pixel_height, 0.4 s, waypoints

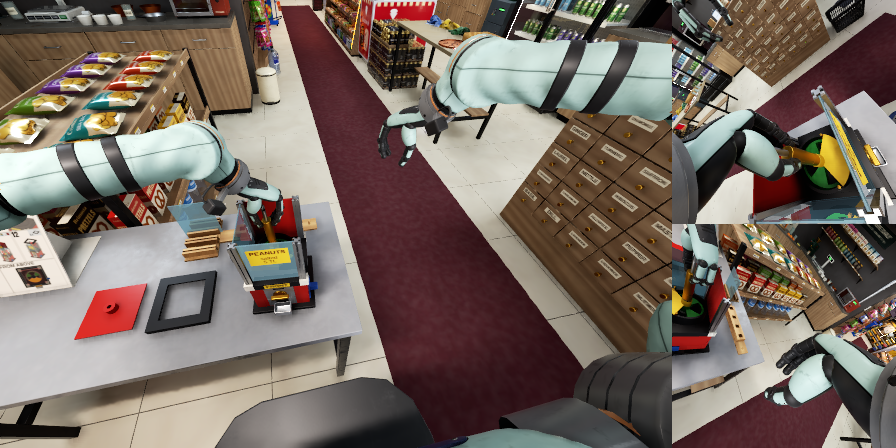R 122 289 436, 0 100 0, -67 0 74, 29, tips 12 18 105, 18 60 106, 3 60 105. L -141 394 350, -13 99 -7, -85 -14 -51, 13, tips 13 -24 104, 18 -51 106, 3 -49 105. Base. Head -12 45. Camera 672, 1 75 66, 100 -1 0

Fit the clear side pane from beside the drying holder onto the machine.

R393156383500500500501t500500500i500501500m500500500 L266221277498607500487t499489497i498510496m501505498 B500500500 E501500
